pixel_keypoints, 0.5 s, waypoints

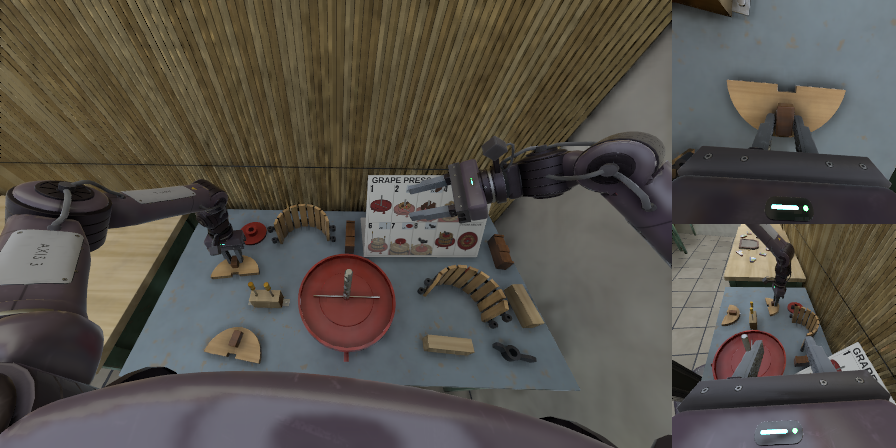R 169 -46 477, -84 17 52, 11 -87 47, 58. L -356 126 794, 2 74 67, -99 9 -7, 26. Base. Camera 734, 0 -62 -78

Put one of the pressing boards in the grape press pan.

R644444500 L387513485396549488402548486
